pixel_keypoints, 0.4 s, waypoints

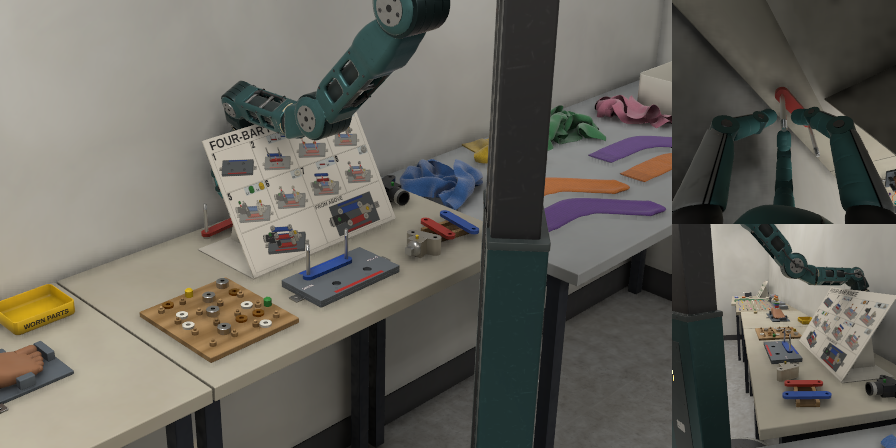R -230 -69 2446, -21 92 33, -31 26 -92, 22, tips 0 -19 153, 16 9 152, -17 10 152. Base. Camera 1052, -1 -91 -42

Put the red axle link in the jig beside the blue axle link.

R407379500401451499395456501t500505500i496498500m504498500 B500500500
